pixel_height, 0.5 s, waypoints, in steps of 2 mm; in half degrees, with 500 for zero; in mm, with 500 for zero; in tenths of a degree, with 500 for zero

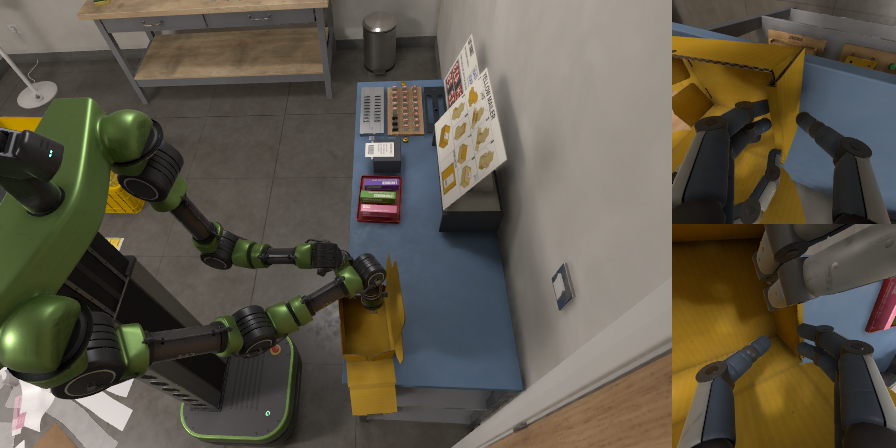R 7 1270 559, 4 90 44, -2 -44 90, 28, tips 0 -23 146, 12 22 146, -12 21 146. L -48 1288 585, 33 88 -33, 6 33 94, 27, tips 0 22 145, 12 -22 146, -12 -21 147. Base. Camera 2155, -7 83 55, 100 9 0

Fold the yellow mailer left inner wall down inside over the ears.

R372295435496501501486t500500500i500488497m500499501 L353281446477505527499t500500500i500501500m500500500 B500500500
